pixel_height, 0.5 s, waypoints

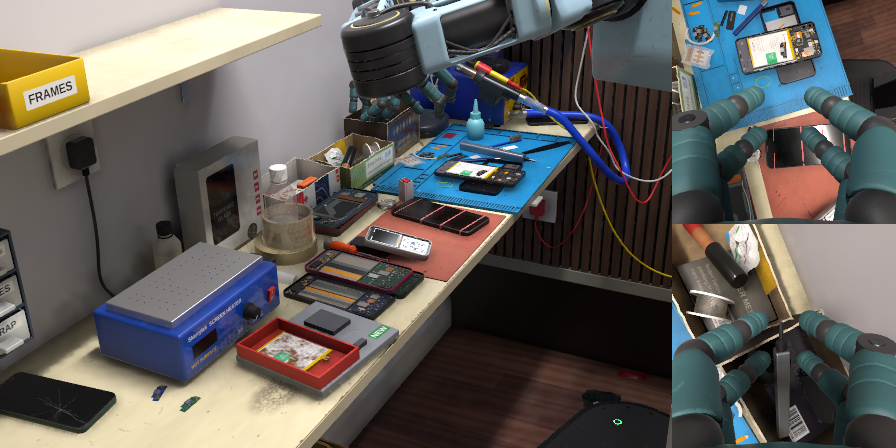R 32 541 1703, -49 87 -8, -56 -24 80, 22, tips 18 -19 131, 19 19 131, -19 19 131, -19 -19 131. L 144 450 1456, 41 82 40, 70 0 -71, 29, tips 19 23 131, 19 -22 131, -19 -22 131, -19 22 131. Base. Camera 645, -2 42 91, 100 5 0

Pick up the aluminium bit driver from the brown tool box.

R365114100500501500494t500505500i500496500m500495500r500505500 L432101195500500500501t500500500i500500500m500500500r500501500 B500500500
